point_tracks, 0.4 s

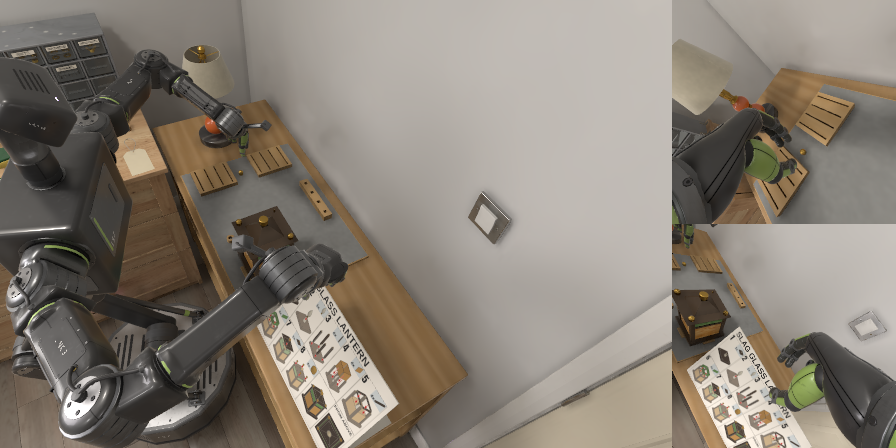R -43 115 795, -8 61 79, 51 -66 56, 41, tips 15 19 124, 24 75 126, 6 75 125, -10 41 66, -22 39 59. L -313 -253 1387, -8 62 78, 9 79 -61, 26, tips 15 -26 124, 23 -67 126, 6 -67 125, -10 -40 66, -21 -39 59. Base. Camera 1130, 8 -62 -78
0: (315.6, 247.5, 0.700)
1: (304.2, 294.0, 0.778)
2: (321.1, 270.9, 0.812)
3: (0.015, 0.019, 0.124)
4: (0.024, 0.075, 0.126)
5: (0.006, 0.075, 0.125)
6: (-0.010, 0.041, 0.066)
7: (-0.022, 0.039, 0.059)
10: (238.8, 119.4, 1.293)
11: (242.2, 152.8, 1.373)
12: (242.8, 143.7, 1.401)
13: (0.015, -0.026, 0.124)
14: (0.023, -0.067, 0.126)
15: (0.006, -0.067, 0.125)
16: (-0.010, -0.040, 0.066)
17: (-0.021, -0.039, 0.059)
base: (0.000, 0.000, 0.000)

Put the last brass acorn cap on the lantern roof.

0: (315.5, 247.4, 0.700)
1: (304.1, 294.0, 0.778)
2: (321.1, 270.7, 0.812)
3: (0.014, 0.019, 0.124)
7: (-0.021, 0.039, 0.058)
10: (232.1, 132.5, 1.382)
11: (237.9, 162.7, 1.465)
12: (233.4, 154.5, 1.488)
13: (0.015, -0.027, 0.124)
16: (-0.010, -0.040, 0.065)
